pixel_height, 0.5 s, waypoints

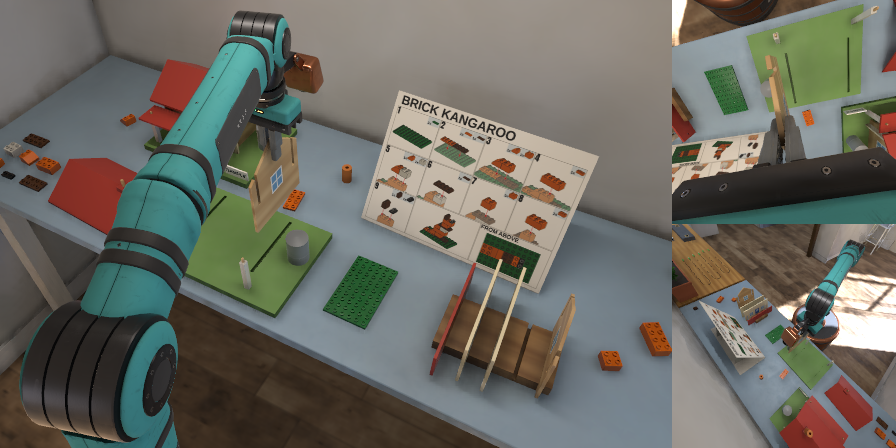R -118 688 810, 1 100 0, -89 1 46, 5. Base. Camera 977, 0 74 68, 100 0 0

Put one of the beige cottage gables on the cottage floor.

R263191179500500501495 B500499500
